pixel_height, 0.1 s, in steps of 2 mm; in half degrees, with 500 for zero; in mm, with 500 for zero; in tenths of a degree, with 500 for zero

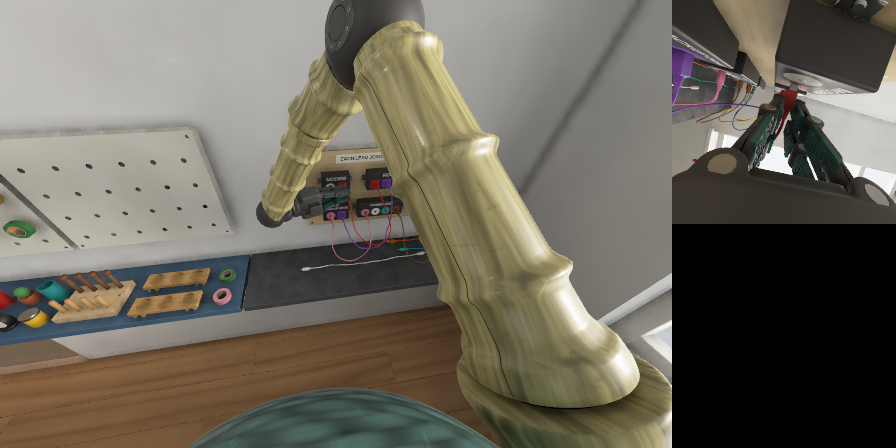R 22 393 614, 90 0 43, 0 -100 0, 12. Base. Camera 1433, 0 65 76, 100 0 0

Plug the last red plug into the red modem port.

R339191520500498500488 B500500500
